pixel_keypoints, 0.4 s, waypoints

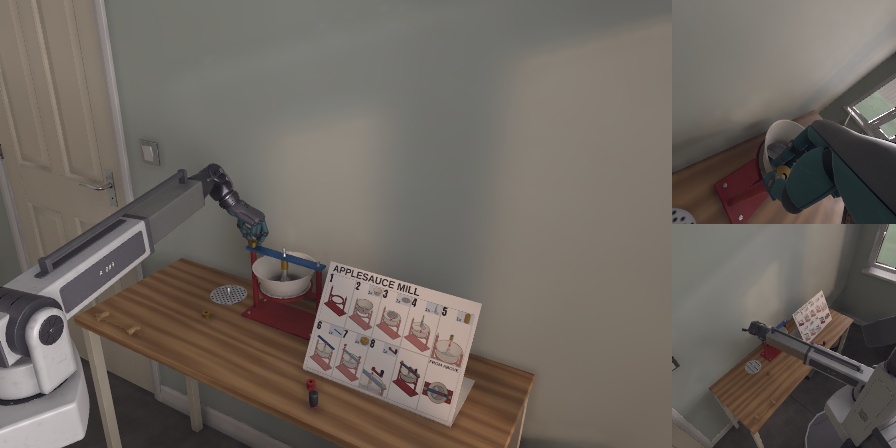R -250 49 1715, 0 91 41, 99 5 -11, 13, tips 24 34 120, 24 59 122, 7 66 124, -8 29 65, -17 31 57. Base. Camera 995, 1 -91 -41

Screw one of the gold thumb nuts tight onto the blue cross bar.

R415469499410523499424524499t498495500i500502500m500503499r500500500l500500501 B500500500
